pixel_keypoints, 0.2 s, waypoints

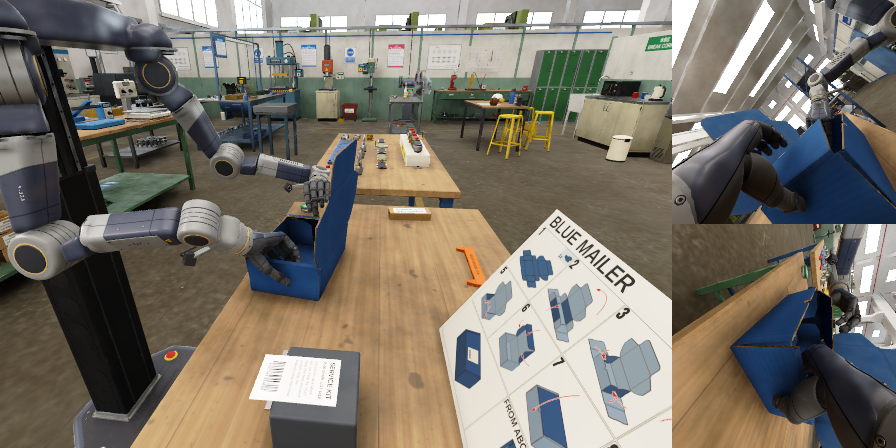R -108 119 752, 61 76 22, 18 -40 90, 3, tips 14 31 124, 20 50 125, 4 49 122, -13 49 119, -28 49 109. L -59 -28 923, 12 86 -49, 12 48 87, 77, tips 13 3 125, 21 -85 125, 4 -93 125, -12 -87 122, -27 -89 109. Base. Camera 1262, 0 -91 -41

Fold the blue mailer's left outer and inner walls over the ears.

R416519501451581507453576499t505528489i500493497m501487492r501496499l501500500 L473433493480496494474476506t502494501i500500500m500499500r500501500l500499499 B500500500
